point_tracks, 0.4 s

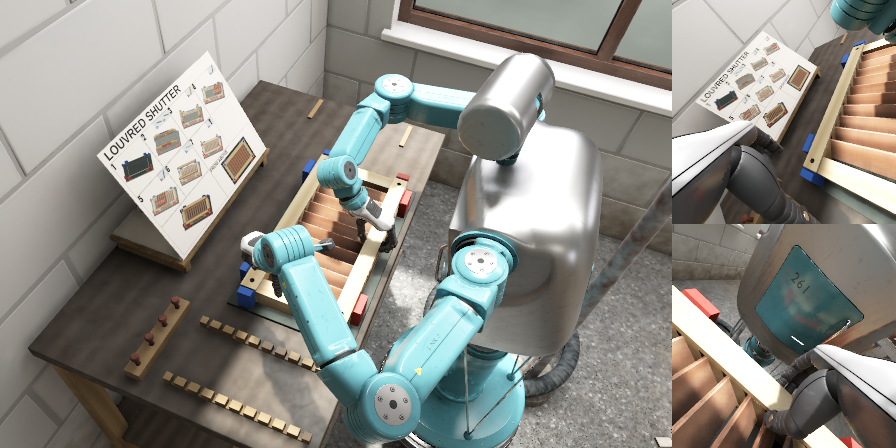R 89 41 1268, -8 65 76, 93 33 -18, 33, tips 15 24 124, 21 71 125, 5 72 125. L -146 96 1047, -7 65 76, 64 61 -47, 65, tips 15 7 124, 15 -101 125, 6 -44 74. Base. Camera 1040, 7 -65 -76
0: (379.7, 206.5, 1.177)
1: (361.9, 236.6, 1.273)
2: (382.7, 243.9, 1.263)
3: (0.015, 0.024, 0.124)
4: (0.021, 0.071, 0.125)
5: (0.005, 0.072, 0.125)
10: (258.7, 233.1, 0.957)
11: (273.5, 286.1, 1.028)
12: (249.0, 258.0, 1.067)
13: (0.015, 0.007, 0.124)
14: (0.015, -0.101, 0.125)
15: (0.006, -0.044, 0.074)
base: (0.000, 0.000, 0.000)

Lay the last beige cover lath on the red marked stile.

0: (379.9, 206.5, 1.177)
1: (360.9, 236.2, 1.273)
2: (384.1, 244.4, 1.262)
3: (0.015, 0.020, 0.124)
4: (0.021, 0.074, 0.125)
5: (0.005, 0.076, 0.125)
10: (221.7, 242.7, 0.983)
11: (238.5, 285.9, 1.065)
12: (216.4, 273.4, 1.082)
13: (0.015, -0.016, 0.124)
14: (0.015, -0.082, 0.125)
15: (0.006, -0.044, 0.075)
